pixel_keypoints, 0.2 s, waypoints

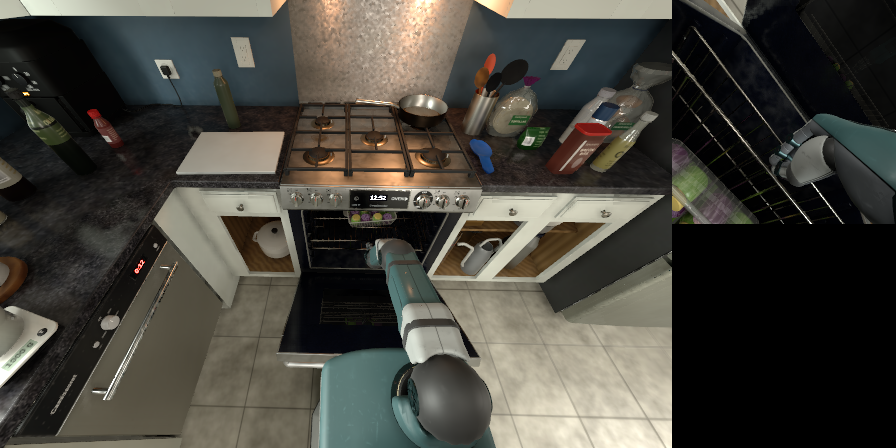R 169 107 1261, -10 -61 78, 11 78 62, 0, tips 15 43 123, 25 51 125, 6 51 125. Base. Head 0 50. Camera 1539, 0 -64 -77

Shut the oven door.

R540567471t499494501i500505501m500506501
